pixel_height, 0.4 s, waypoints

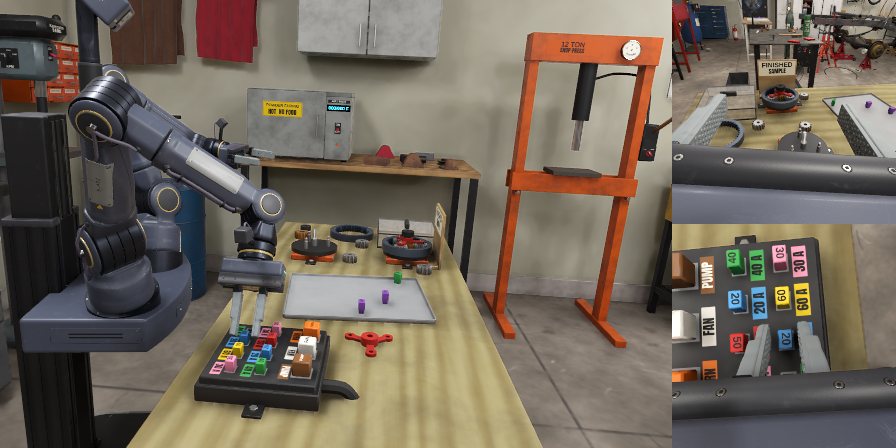R -137 406 815, -4 82 -57, -100 0 7, 27. L -208 207 1550, 97 7 -25, -25 6 -97, 110. Base. Camera 472, 1 25 97, 100 -5 0

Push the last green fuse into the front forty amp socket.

R271302094499486499500 L262157265 B500500500
